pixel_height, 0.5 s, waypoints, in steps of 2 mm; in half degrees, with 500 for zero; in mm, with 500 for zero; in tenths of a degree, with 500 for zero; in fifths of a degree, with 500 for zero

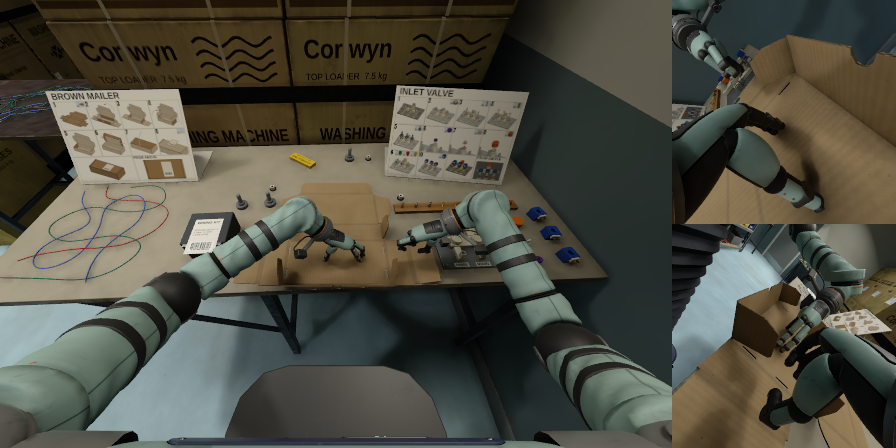R 196 544 354, -20 98 -1, -98 -20 1, 20, tips 13 16 90, 14 60 90, 5 36 60. L 20 589 361, 3 100 1, -100 3 0, 81, tips 14 9 104, 18 -88 105, 4 -91 105. Base. Head 0 49. Camera 1481, 0 77 64, 100 0 0

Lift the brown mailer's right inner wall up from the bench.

R409250465500500500495t500504500i500496500m500500503 L341260440499500503499t501499500i500499500m499498501 B500500500
